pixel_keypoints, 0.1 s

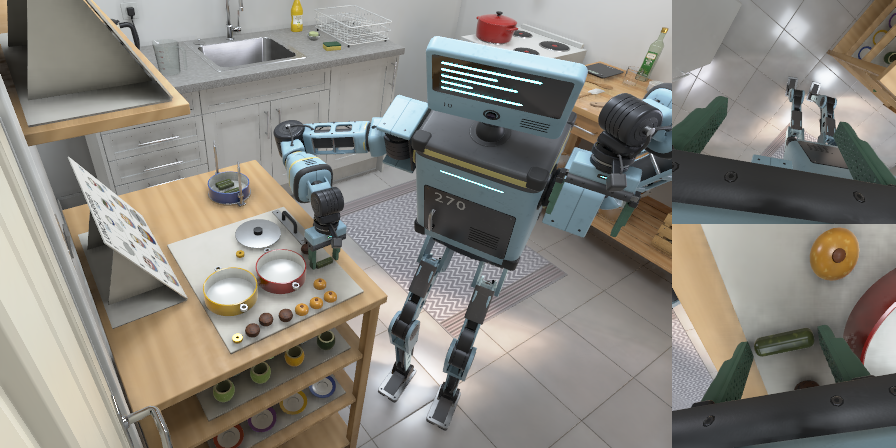R -34 105 1391, -5 79 62, -83 31 -46, 68. L 481 -12 930, -6 79 61, -85 -37 39, 110. Base. Camera 970, 6 -79 -62

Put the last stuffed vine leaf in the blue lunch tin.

R489507503500547503475563503 L769410500 B500500500
